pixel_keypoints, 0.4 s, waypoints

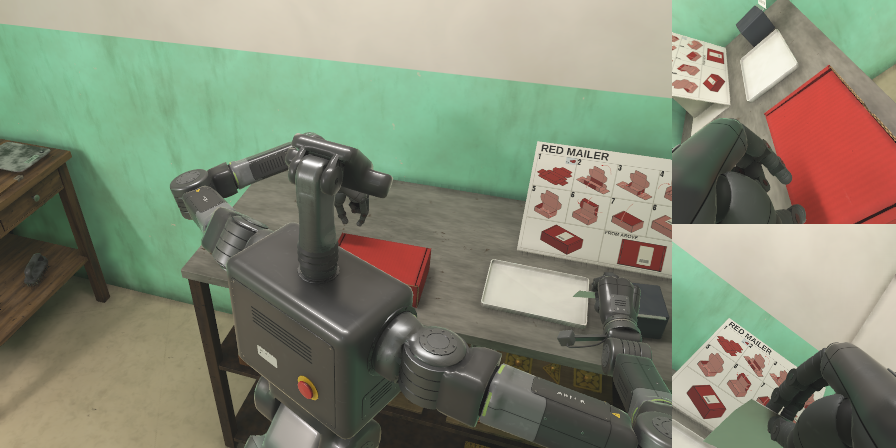R 557 143 1312, 19 3 98, 12 -99 0, 0, tips 15 40 123, 24 50 124, 6 52 124, -10 43 56, -22 42 51. L 43 -9 1604, 3 80 60, -96 -14 24, 11, tips 15 -28 125, 15 -65 126, 7 -44 74, -10 -40 66, -22 -39 59. Base. Camera 1944, -3 -80 -60

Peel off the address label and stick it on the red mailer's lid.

R726582534716583531717570531t501509497i498496498m499498498r500500500l501500500 L515435500509491500523495499t500500500i500500500m500500500r500500500l500500500 B500500500
